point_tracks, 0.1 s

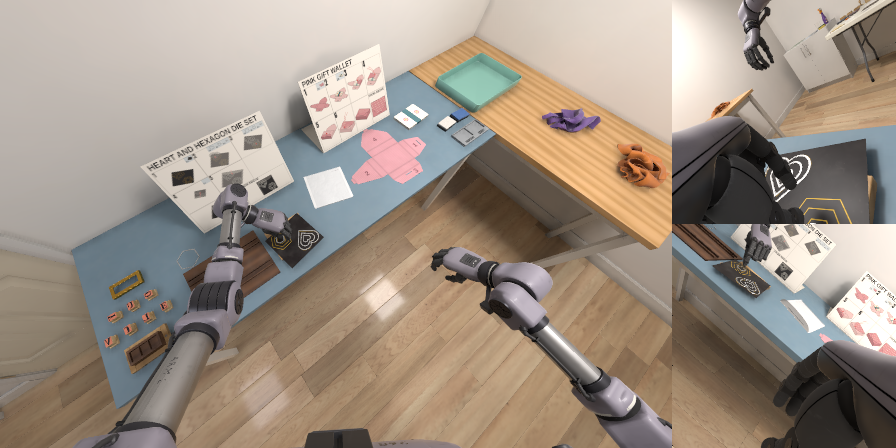R 330 149 694, 0 41 91, -68 -67 30, 30, tips 15 24 125, 22 69 125, 5 70 125, -13 70 122, -33 70 109. L -192 46 831, 24 45 86, -96 -1 28, 8, tips 15 -30 124, 22 -62 125, 5 -44 74, -11 -40 66, -27 -38 59. Base. Head -3 66. Camera 831, 0 -41 -91
0: (461.7, 261.2, 0.584)
1: (448.4, 277.0, 0.686)
2: (435.1, 265.1, 0.701)
3: (0.015, 0.024, 0.125)
4: (0.022, 0.069, 0.125)
5: (0.005, 0.070, 0.125)
6: (-0.013, 0.070, 0.122)
7: (-0.033, 0.070, 0.109)
10: (267.0, 220.3, 0.728)
11: (279.9, 235.2, 0.835)
12: (286.6, 235.4, 0.828)
13: (0.015, -0.030, 0.124)
14: (0.022, -0.062, 0.125)
15: (0.005, -0.044, 0.074)
16: (-0.011, -0.040, 0.066)
17: (-0.027, -0.038, 0.059)
base: (0.000, 0.000, 0.000)
head: (-0.052, 1.150)

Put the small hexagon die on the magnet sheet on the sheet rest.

0: (461.7, 261.3, 0.584)
1: (448.4, 277.2, 0.686)
2: (435.1, 265.3, 0.701)
4: (0.023, 0.070, 0.126)
7: (-0.033, 0.071, 0.110)
10: (267.9, 221.4, 0.736)
11: (280.3, 236.0, 0.843)
12: (287.4, 236.3, 0.835)
13: (0.015, -0.029, 0.125)
14: (0.022, -0.063, 0.125)
17: (-0.027, -0.038, 0.060)
head: (-0.054, 1.150)
